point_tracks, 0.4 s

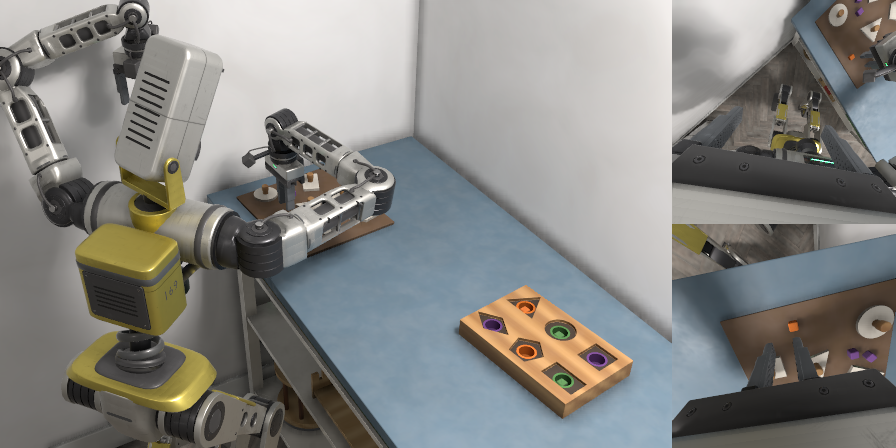R -119 -54 2025, 2 82 57, -52 -48 71, 26. L -409 -264 1832, 1 82 58, 92 21 -32, 110. Base. Camera 1214, -1 -82 -58
0: (282.8, 157.4, 1.957)
1: (290.1, 204.9, 2.009)
2: (281.0, 196.2, 2.041)
10: (139.2, 50.5, 1.763)
11: (173.1, 106.9, 1.811)
12: (122.3, 97.0, 1.853)
base: (0.000, 0.000, 0.000)

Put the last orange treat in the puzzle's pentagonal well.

0: (278.6, 164.1, 1.982)
1: (285.7, 210.7, 2.036)
2: (276.6, 201.9, 2.067)
10: (139.3, 50.4, 1.763)
11: (173.2, 106.9, 1.811)
12: (122.4, 97.0, 1.853)
